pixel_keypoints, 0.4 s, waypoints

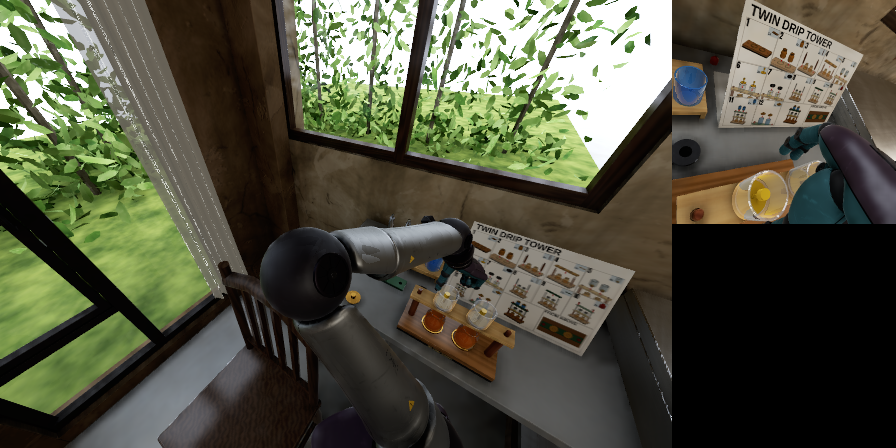R 330 168 633, -7 80 60, 96 -11 25, 79, tips 15 1 125, 24 93 126, 6 96 125, -10 40 66, -21 39 60. Base. Camera 1529, 0 -79 -62

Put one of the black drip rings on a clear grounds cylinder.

R608529701584570695609565669t500504500i500495500m500492500r500500500l500500500 B500500500
